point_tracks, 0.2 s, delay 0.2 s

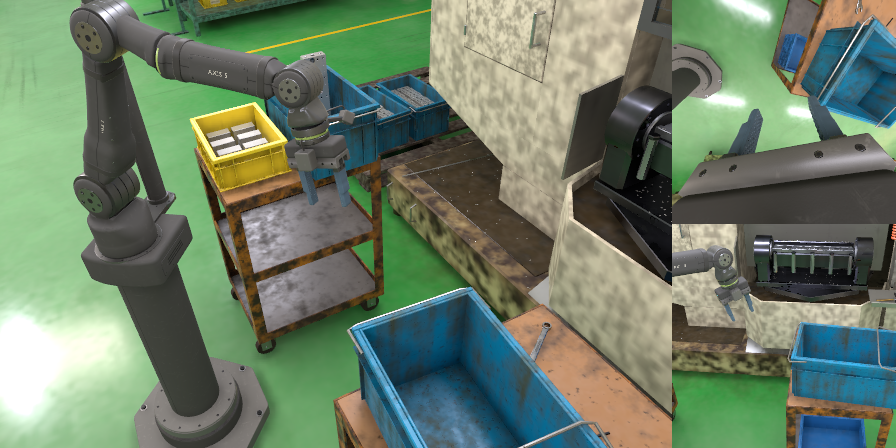R -14 -49 1039, 23 87 44, 82 7 -56, 66. Camera 1709, -7 -79 -61
0: (312.3, 139.0, 0.987)
1: (309.9, 196.6, 1.064)
2: (346.4, 198.3, 1.015)

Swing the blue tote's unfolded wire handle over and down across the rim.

0: (345.4, 169.6, 0.992)
1: (350.1, 228.6, 1.054)
2: (377.9, 229.9, 0.994)
